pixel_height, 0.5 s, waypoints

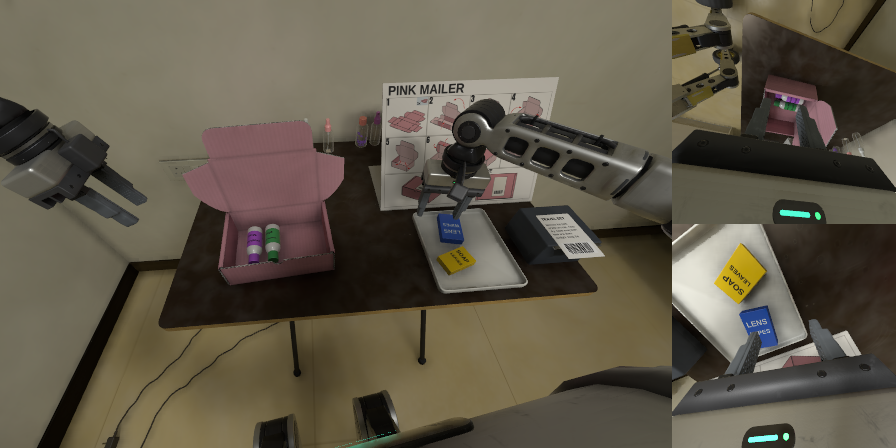R 228 423 392, 0 100 1, -99 0 12, 68. L -324 298 284, 33 94 6, -17 0 99, 36. Base. Head -12 50. Camera 509, 0 77 64, 100 0 0

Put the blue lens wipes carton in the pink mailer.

R457211072500501500500 L131207211 B500500500
